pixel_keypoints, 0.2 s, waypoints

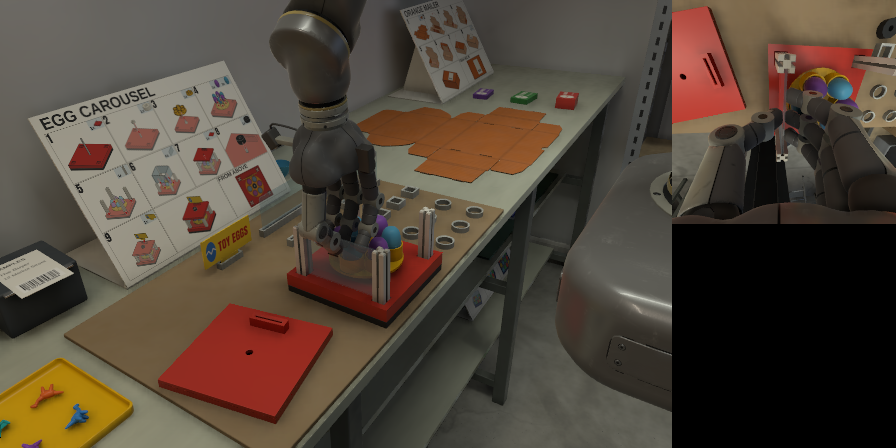R 4 18 785, 10 83 56, 57 -50 65, 0, tips 0 -12 176, 30 9 178, 0 9 178, -30 10 178. Base. Camera 1314, -4 -88 -48

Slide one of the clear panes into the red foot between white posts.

R493406500497525498507512502t500497500i500503500m500503500r500503500 B500500500
